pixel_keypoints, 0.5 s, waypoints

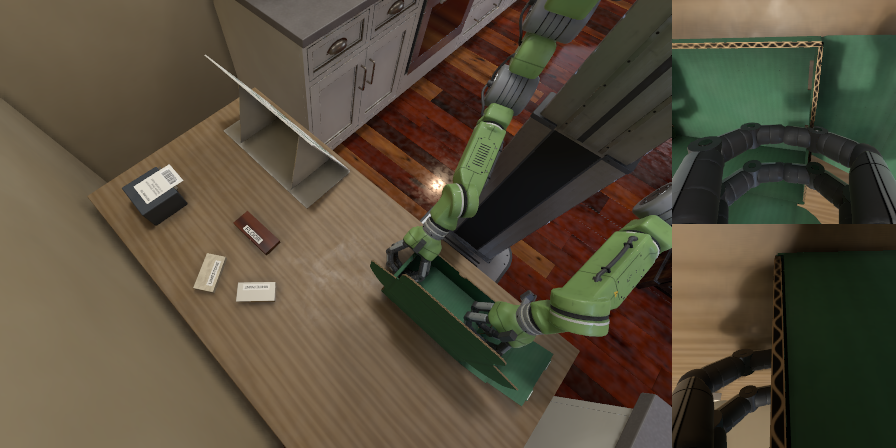R 169 132 824, -47 74 48, 72 63 -27, 7, tips 19 -10 130, 18 13 130, -18 13 132, -18 -10 130. L 334 256 730, -33 43 84, 67 74 -12, 0, tips 18 4 129, 18 -5 130, -18 -5 128, -18 5 127. Base. Camera 1625, 2 -41 -91

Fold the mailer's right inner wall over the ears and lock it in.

R587524500555564501565577498t500497500i500503499m500503499r500496500 L673653506639658517633648518t500483488i500527479m500522483r500480485 B500500500
